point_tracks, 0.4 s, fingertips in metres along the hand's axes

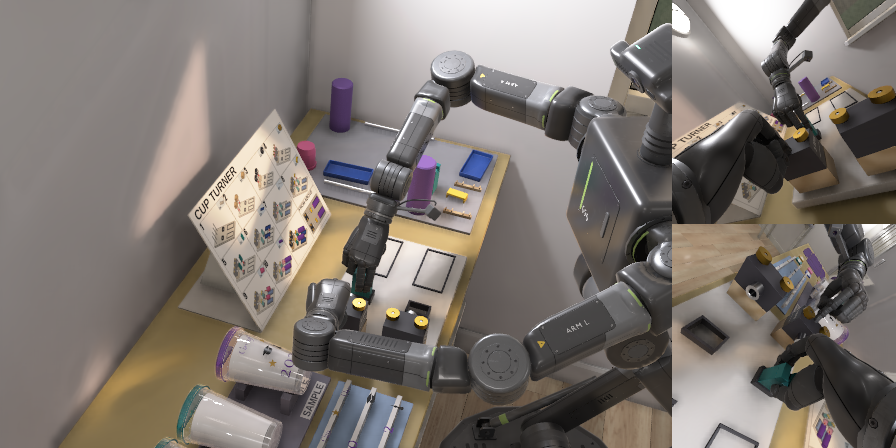R 55 120 1696, -21 74 64, -29 58 -76, 17, tips 17 27 124, 26 59 125, 10 59 124, -10 43 56, -22 42 51. L 9 165 1561, 8 32 95, -16 94 -30, 0, tips 21 -44 80, 17 -50 125, 6 -43 75, -10 -40 67, -22 -39 60. Base. Camera 2029, 6 -77 -63
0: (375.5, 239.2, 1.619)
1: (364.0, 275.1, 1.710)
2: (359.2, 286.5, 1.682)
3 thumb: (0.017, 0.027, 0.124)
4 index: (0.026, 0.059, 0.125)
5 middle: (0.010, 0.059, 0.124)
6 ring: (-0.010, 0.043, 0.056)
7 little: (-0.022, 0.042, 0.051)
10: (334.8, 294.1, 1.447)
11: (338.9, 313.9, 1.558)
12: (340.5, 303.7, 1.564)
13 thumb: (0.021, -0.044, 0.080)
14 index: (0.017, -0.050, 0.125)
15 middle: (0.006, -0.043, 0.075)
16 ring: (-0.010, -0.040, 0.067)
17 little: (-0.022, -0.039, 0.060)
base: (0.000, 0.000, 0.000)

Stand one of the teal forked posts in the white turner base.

0: (375.1, 239.2, 1.618)
1: (362.6, 277.3, 1.704)
2: (359.7, 284.2, 1.687)
3 thumb: (0.017, 0.050, 0.117)
4 index: (0.022, 0.049, 0.121)
5 middle: (0.004, 0.050, 0.120)
10: (334.2, 298.7, 1.459)
11: (338.7, 318.9, 1.569)
12: (340.3, 308.9, 1.575)
14 index: (0.017, -0.052, 0.126)
17 little: (-0.023, -0.039, 0.061)
